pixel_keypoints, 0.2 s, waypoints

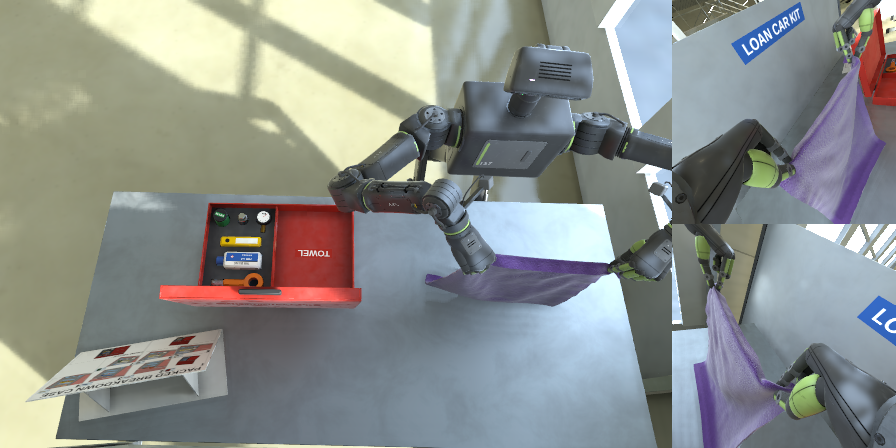R 328 89 1087, 22 38 90, 54 72 -44, 0, tips 14 36 123, 17 51 126, 6 45 63, -10 43 56, -22 42 51. L 646 100 1089, -24 36 90, 59 -68 43, 0, tips 16 -38 125, 16 -54 126, 7 -45 63, -10 -43 56, -22 -42 51. Base. Camera 2278, 2 -40 -92

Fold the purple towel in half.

R644481463638502470646515468t504531485i507466480m500499501r500499500l500500500 L833492463787511469783520469t504461480i508536479m500501501r500500500l501501501 B501500500
